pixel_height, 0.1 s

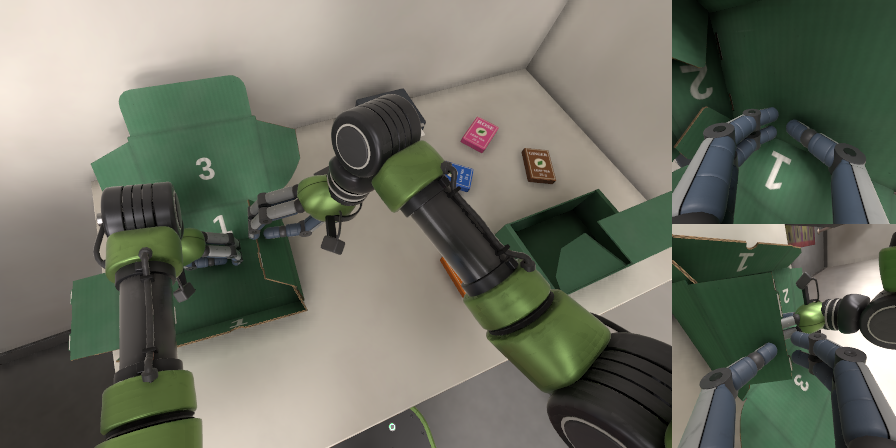R -75 485 247, -80 59 -13, -58 -81 -10, 15, tips 0 -16 145, 12 16 147, -12 15 146. L -160 615 253, 47 85 23, -84 51 -17, 9, tips 0 11 143, 12 -15 147, -12 -15 147. Base. Camera 636, 6 88 47, 100 -6 0

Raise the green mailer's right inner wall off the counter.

R250220180502499491499t500500500i500500500m500501500 L228261008498500499537t500537507i500500500m500500500 B500500500
